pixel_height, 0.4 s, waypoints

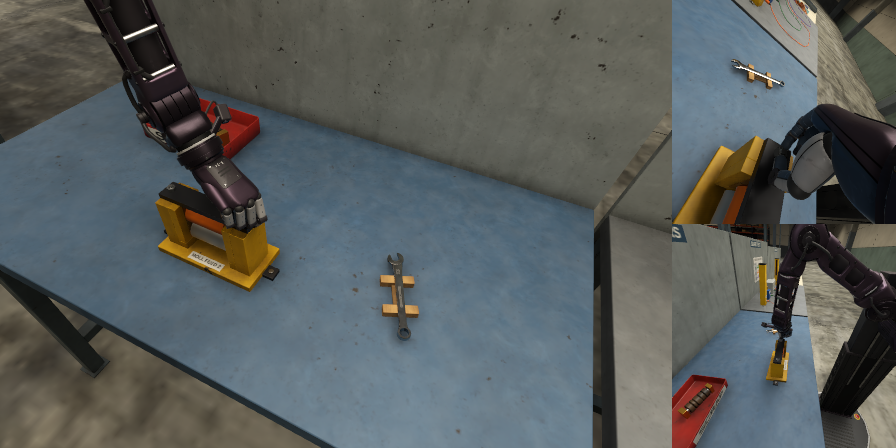R -121 452 427, 0 100 0, 81 0 -58, 3, tips 15 28 90, 15 49 91, 6 36 61, -8 34 54, -18 33 49. Base. Camera 573, 4 72 69, 100 -5 0

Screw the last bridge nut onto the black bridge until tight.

R245221122500514499497t500506498i501493497m500500496r500500497l500500497 B500500500
